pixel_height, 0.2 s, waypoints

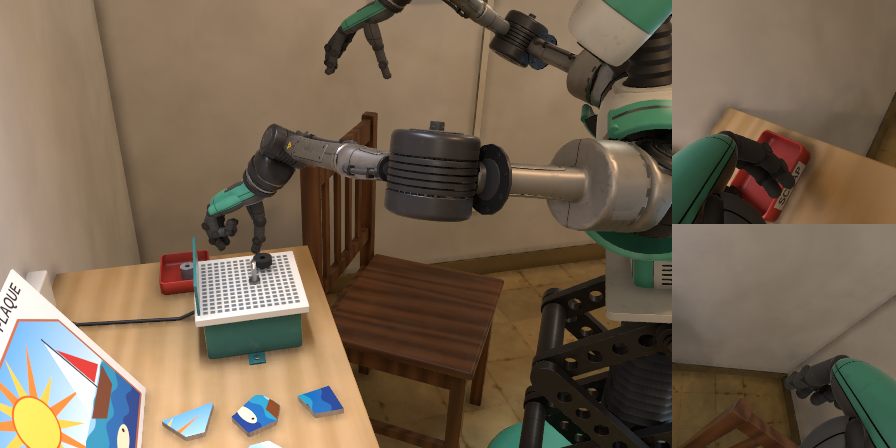R 40 296 1204, 0 100 0, -93 0 36, 96, tips 15 -12 123, 21 106 124, 4 106 125, -13 107 122, -28 104 102. L -171 524 923, -1 100 0, 94 0 -33, 46, tips 15 -16 124, 23 -77 125, 7 -77 126, -10 -40 64, -21 -39 59. Camera 593, 0 47 88, 100 1 0

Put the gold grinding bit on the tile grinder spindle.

R357070296500500500500 L262245064500499499500t500501500i500500500m500500500r500500501l500500500
